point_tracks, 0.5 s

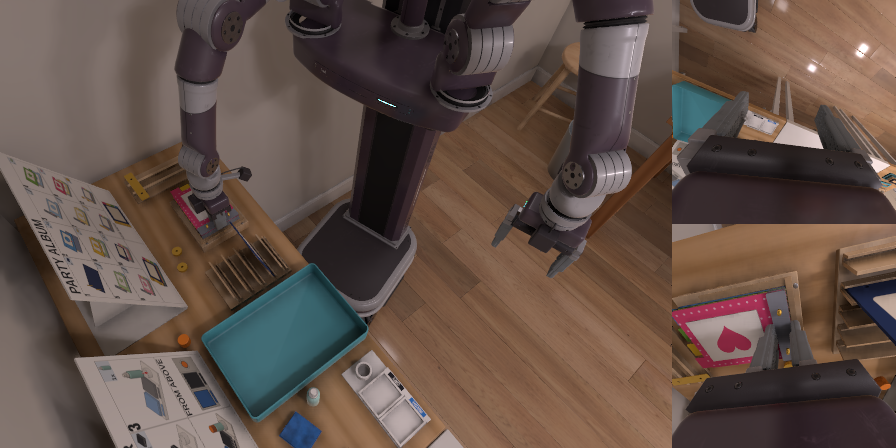R -292 -11 1074, -6 54 84, 62 68 -39, 21. L 337 51 774, -6 55 84, 82 50 -27, 94. Base. Camera 1765, 6 -55 -83
0: (207.5, 188.7, 0.973)
1: (212.2, 212.8, 1.082)
2: (220.7, 224.1, 1.065)
10: (557.5, 213.9, 0.674)
11: (555.8, 269.0, 0.759)
12: (495.2, 235.7, 0.789)
base: (0.000, 0.000, 0.000)

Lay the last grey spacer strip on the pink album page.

0: (207.5, 188.8, 0.973)
1: (211.0, 211.4, 1.084)
2: (221.8, 225.7, 1.064)
10: (557.5, 213.8, 0.674)
11: (555.8, 269.0, 0.759)
12: (495.2, 235.7, 0.789)
